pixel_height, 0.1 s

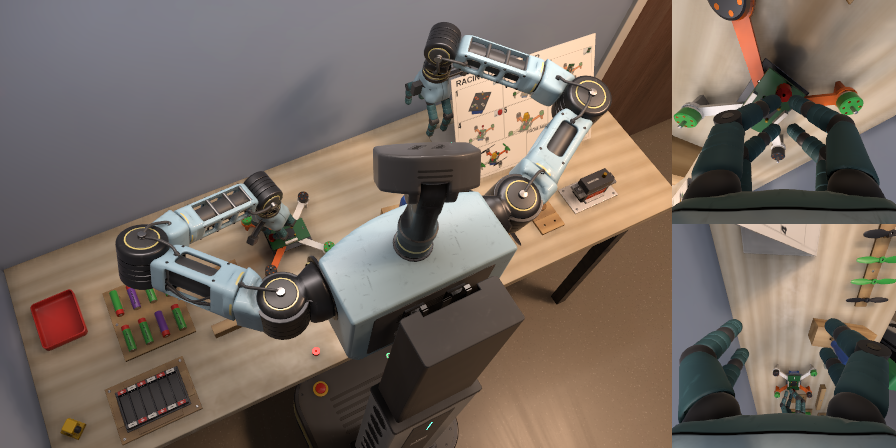R 247 1208 958, 0 100 0, 44 0 -90, 85, tips 19 -51 131, 19 50 131, -19 51 131, -19 -50 131. L -105 1402 755, 7 99 15, -89 0 45, 7, tips 19 12 131, 19 -11 131, -19 -11 131, -19 11 131. Base. Camera 1477, 3 88 48, 100 -3 0

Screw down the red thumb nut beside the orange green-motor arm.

R425112269500500500499t500500500i500501500m500500500r500500500 L275227069500500500493t500494498i500510496m500509496r500491496 B500500500
